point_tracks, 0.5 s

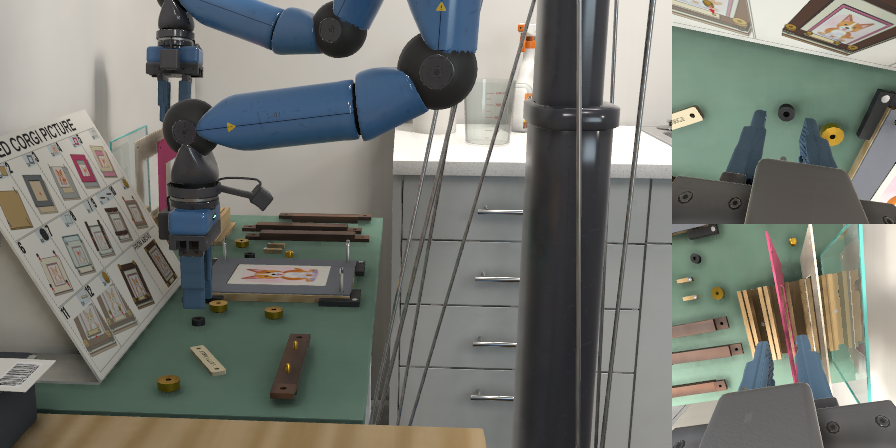R -295 -197 1664, -2 100 1, -100 -2 7, 25. L -185 94 1222, 0 97 23, 7 -23 97, 34. Base. Camera 418, 0 -97 -23
0: (174.3, 48.9, 1.663)
1: (185.3, 115.0, 1.663)
2: (161.0, 114.7, 1.666)
10: (193.8, 205.9, 1.194)
11: (201.1, 287.3, 1.249)
12: (192.1, 299.8, 1.196)
base: (0.000, 0.000, 0.000)

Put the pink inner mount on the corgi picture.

0: (173.2, 50.2, 1.667)
1: (184.0, 116.3, 1.669)
2: (159.7, 115.8, 1.671)
10: (194.2, 205.8, 1.194)
11: (201.4, 287.2, 1.248)
12: (192.5, 299.7, 1.196)
